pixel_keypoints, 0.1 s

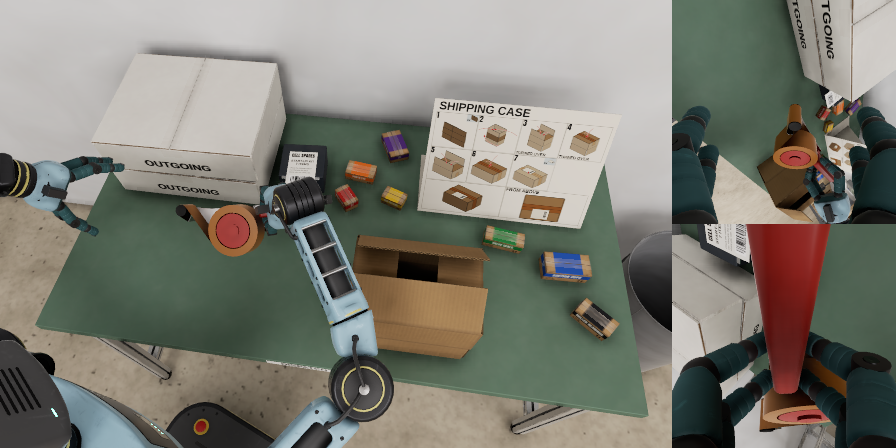R -130 -29 971, -31 4 95, 17 99 1, 15, tips 19 -15 130, 19 17 130, -19 17 131, -19 -14 131. L -452 -54 882, 43 13 89, 40 -91 -6, 112, tips 19 66 131, 19 -66 131, -19 -66 131, -19 66 131. Base. Camera 1062, -2 -51 -86

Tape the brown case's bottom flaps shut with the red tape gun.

R472464441456456447460469451t500524488i500463476m500460474r500538475 L200437499t500500500i500500500 B500500500
